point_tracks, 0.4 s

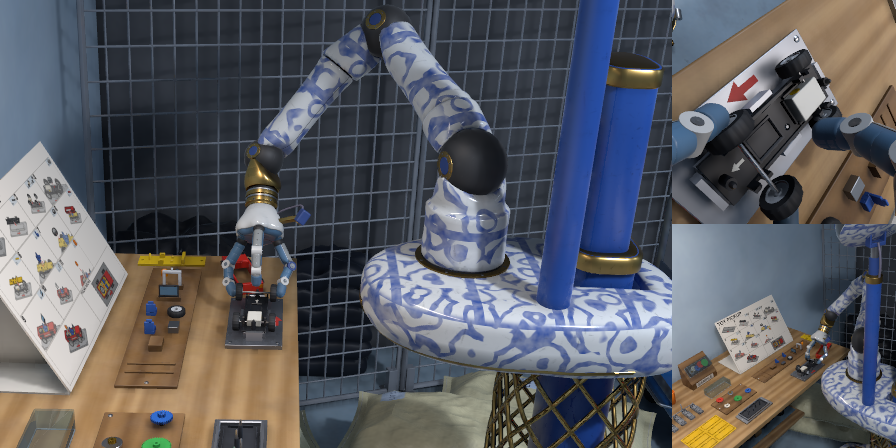R -140 108 1606, -2 92 -39, -85 -22 -48, 65, tips 0 -46 147, 24 14 144, -41 25 147. Base. Camera 765, 5 -93 -37
0: (259.4, 221.6, 1.653)
1: (277.2, 288.5, 1.626)
2: (234.2, 279.3, 1.585)
3: (0.000, -0.046, 0.147)
4: (0.024, 0.014, 0.144)
5: (-0.041, 0.025, 0.147)
base: (0.000, 0.000, 0.000)

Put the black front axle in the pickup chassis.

0: (259.4, 223.7, 1.656)
1: (273.9, 289.6, 1.626)
2: (238.5, 282.5, 1.593)
3: (0.000, -0.032, 0.145)
5: (-0.029, 0.008, 0.144)
